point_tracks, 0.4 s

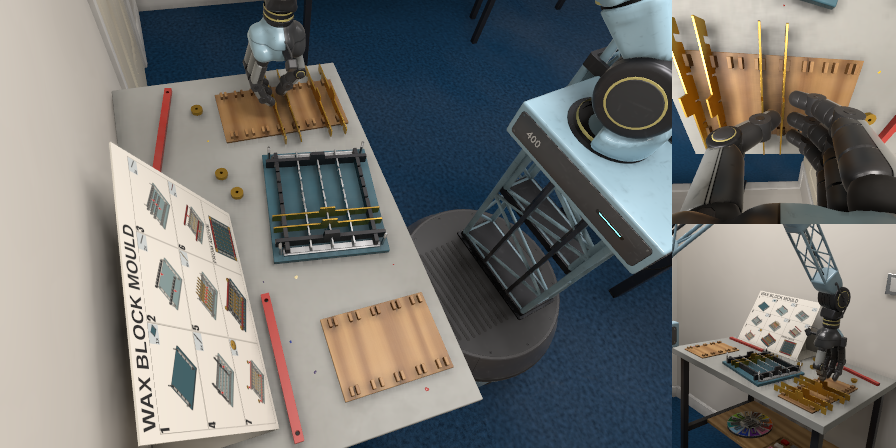R -141 -309 1026, -16 52 84, -94 19 -30, 7, tips 0 -16 176, 30 15 178, 0 14 178, -30 14 178. Camera 1610, 11 -50 -86
0: (275.9, 41.6, 0.925)
1: (278.9, 86.2, 1.030)
2: (267.2, 87.3, 1.022)
3: (0.000, -0.016, 0.176)
4: (0.030, 0.015, 0.178)
5: (0.000, 0.014, 0.178)
6: (-0.030, 0.014, 0.178)

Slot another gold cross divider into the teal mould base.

0: (276.0, 49.1, 0.940)
1: (279.0, 92.3, 1.045)
2: (267.3, 93.4, 1.037)
4: (0.030, 0.014, 0.178)
5: (0.000, 0.015, 0.178)
